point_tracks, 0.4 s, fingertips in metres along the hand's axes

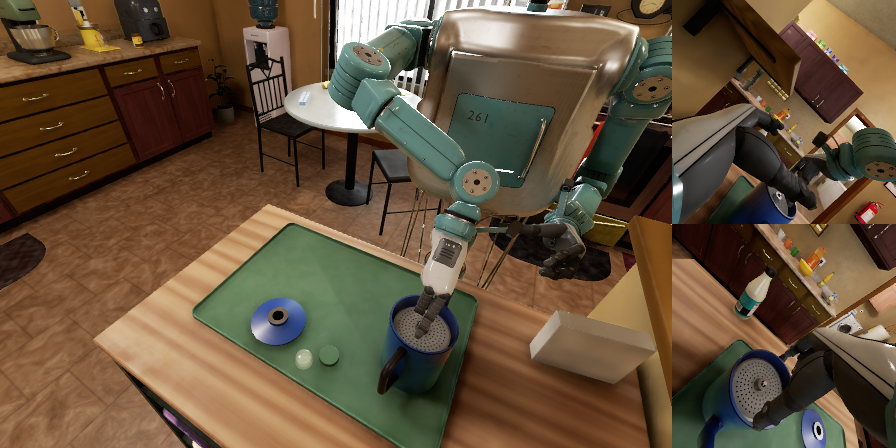R 163 147 551, -8 78 63, -52 50 -69, 67, tips 15 -9 124, 16 101 125, 6 44 77. L 334 37 555, -98 1 -19, -17 -53 83, 96, tips 15 12 123, 21 -106 124, 4 -106 125. Camera 656, 3 -77 -63
0: (449.6, 259.0, 0.476)
1: (435.8, 291.1, 0.581)
2: (420.3, 325.7, 0.521)
3 thumb: (0.015, -0.009, 0.124)
4 index: (0.016, 0.101, 0.125)
5 middle: (0.006, 0.044, 0.077)
10: (581.5, 242.6, 0.578)
11: (504.5, 226.2, 0.603)
12: (548.7, 265.2, 0.507)
13 thumb: (0.015, 0.012, 0.123)
14 index: (0.021, -0.106, 0.124)
15 middle: (0.004, -0.106, 0.125)

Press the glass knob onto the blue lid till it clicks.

0: (442.8, 254.5, 0.473)
1: (432.3, 288.4, 0.577)
2: (415.4, 323.2, 0.516)
3 thumb: (0.015, -0.010, 0.124)
4 index: (0.015, 0.102, 0.125)
5 middle: (0.006, 0.043, 0.074)
